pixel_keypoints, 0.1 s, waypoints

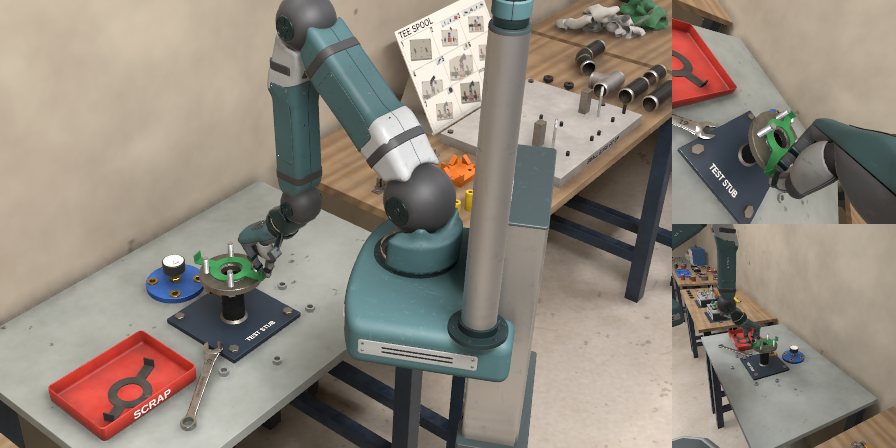R -148 91 1996, 8 76 65, -82 -31 47, 0, tips 15 35 125, 17 48 124, 6 45 62. Base. Camera 1333, 0 -83 -55

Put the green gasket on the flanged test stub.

R418502501430572501423567501t504509498i501492497m500500500 B500500500
